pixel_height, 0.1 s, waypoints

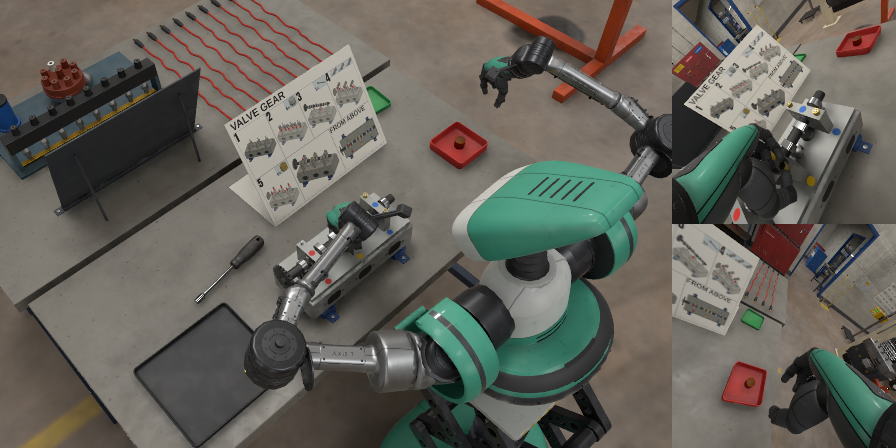R 362 1154 1270, 0 100 0, -43 0 90, 23, tips 15 21 125, 15 73 125, 6 44 74, -10 40 66, -21 39 59. L 16 1251 913, 2 100 -1, 25 -1 -97, 7, tips 18 -31 107, 18 -63 108, 6 -43 74, -10 -40 66, -21 -39 59. Base. Camera 1404, -1 80 61, 100 2 0

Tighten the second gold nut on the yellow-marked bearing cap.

R490095250500500500499t500500500i500500500m501500499r500500500l501500500 L353237153500398502501t500501500i500500500m500500500r500500500l500500500 B500500500
